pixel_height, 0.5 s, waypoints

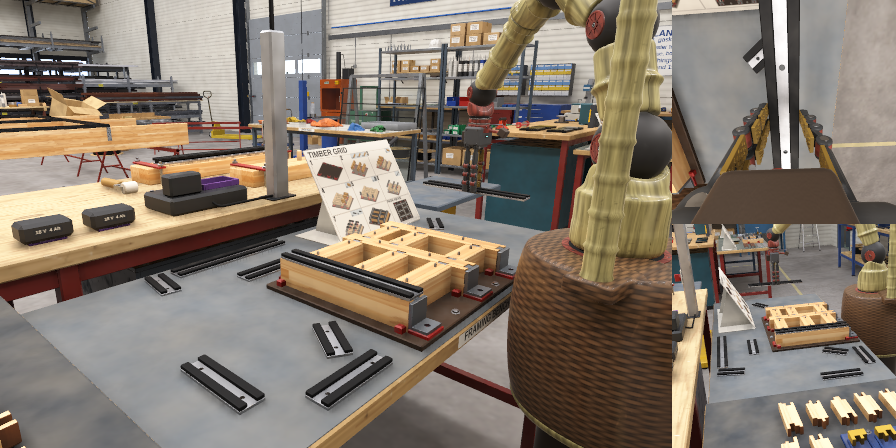R 432 287 1468, 0 100 1, 66 -1 75, 45. Base. Camera 436, 0 27 96, 100 0 0

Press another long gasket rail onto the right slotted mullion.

R461193149498500500488 B500500500
